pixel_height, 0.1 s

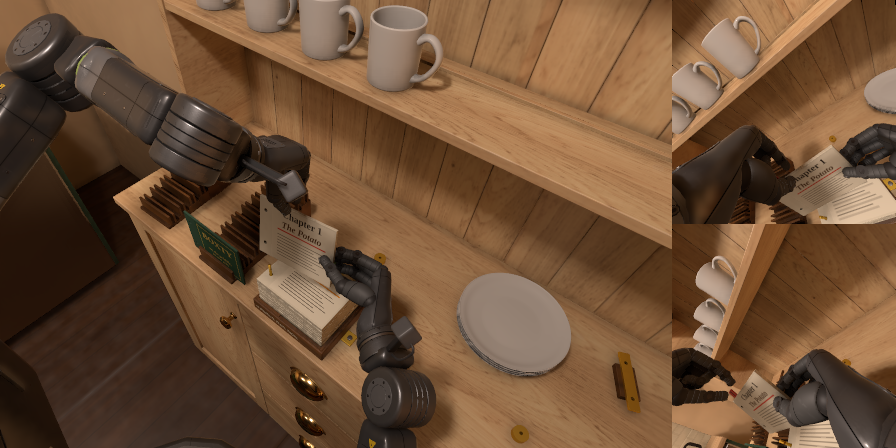R 8 527 383, -78 -1 62, 62 10 78, 0, tips 15 39 124, 21 55 125, 4 53 125, -13 51 121, -27 51 109. L -52 451 430, 4 100 8, -54 9 -84, 2, tips 14 -35 125, 16 -59 126, 7 -45 64, -10 -42 56, -22 -41 52. Base. Camera 726, 2 76 65, 100 -3 0

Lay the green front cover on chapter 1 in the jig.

R330260198488501510501t501513496i500491496m500495498r500499500l500500500 L267188274500501500503t500503500i499497500m500501506r500501505l501501505 B500500500
